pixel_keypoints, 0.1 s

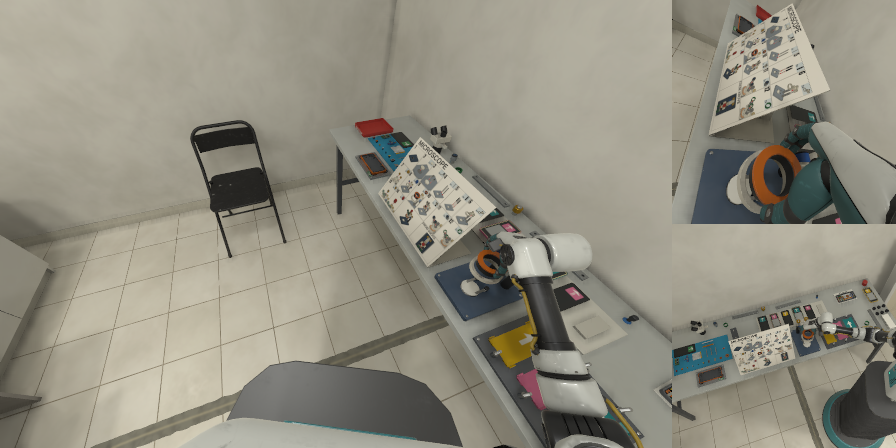R 447 104 693, 2 66 75, 20 -74 64, 75, tips 15 1 124, 23 91 125, 6 92 125, -10 43 56, -22 42 51. Base. Camera 783, 0 -65 -76

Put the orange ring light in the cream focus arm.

R677516507658573513652538499t501516500i499491500m500493500r500500500l501499501 B500500500
